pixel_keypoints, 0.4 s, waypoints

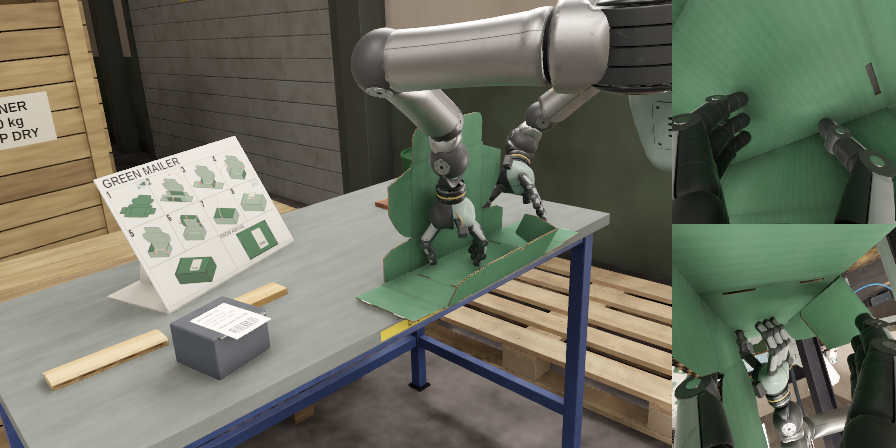R 386 -24 1394, -32 76 -56, 81 -9 -58, 126, tips 0 -78 144, 23 76 146, 0 77 146, -23 76 146. L 253 68 1321, 14 83 53, -99 13 6, 70, tips 0 45 145, 23 -43 146, 0 -43 147, -23 -43 147. Base. Camera 541, -8 -94 -33

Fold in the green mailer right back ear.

R680430493643493496703489500t500506502i500503497m500503497r500503497 L614482502597557501636549501t500498501i500501501m500500500r500500500 B500500500
